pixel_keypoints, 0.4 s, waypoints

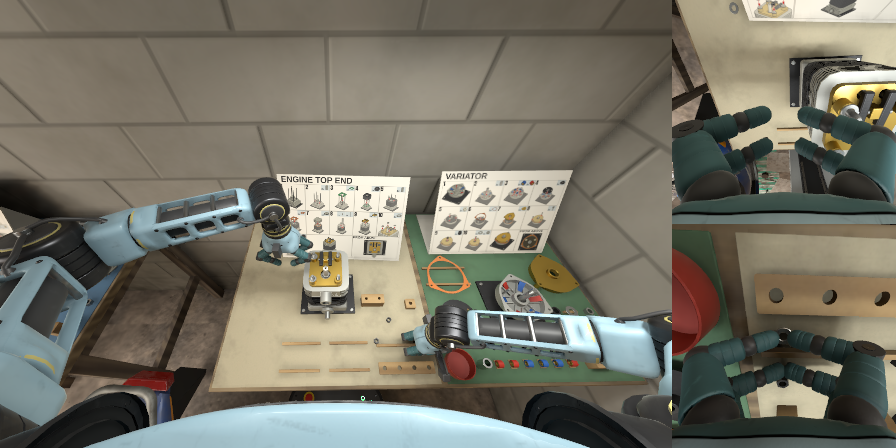R 243 353 648, -1 62 78, -100 4 -4, 6, tips 19 -12 109, 19 11 109, -19 6 108, -19 -6 108. L -126 95 593, 0 62 78, 100 3 -2, 22, tips 19 19 109, 19 -19 109, -19 -19 109, -19 19 109. Base. Head 0 52. Camera 1526, 0 -62 -79

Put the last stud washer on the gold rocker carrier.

R599653437587669447580670448t500502499i500496498m500499500r500501500 L431508580450541579432550558t500500500i500500500m500501500r500500500 B500500500 E501499
